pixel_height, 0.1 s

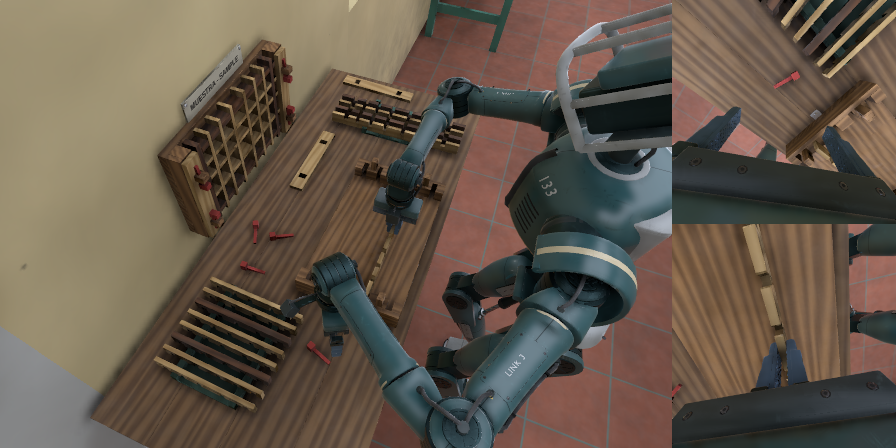R 163 957 679, 1 100 1, 92 0 -38, 9. L 5 869 374, 0 100 0, -12 0 99, 110. Base. Camera 1039, 1 81 59, 100 -1 0

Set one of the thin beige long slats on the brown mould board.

R392228080499501501491 L332323170 B500500500
